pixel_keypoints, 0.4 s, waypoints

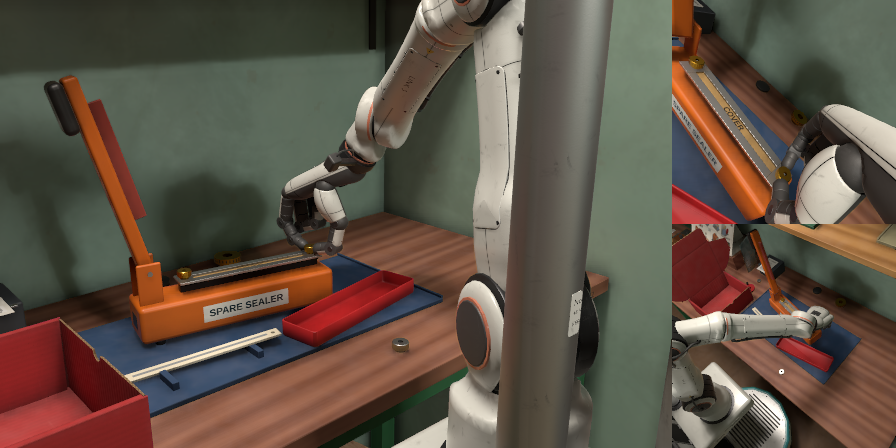R -44 52 1195, -1 95 33, -78 -21 58, 6, tips 26 46 154, 25 83 156, 9 64 89, -15 61 79, -31 60 72. Camera 507, -1 -95 -30

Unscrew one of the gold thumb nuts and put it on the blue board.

R476446500482545498469539501t500499500i500501500m500500500r500501500l501499500
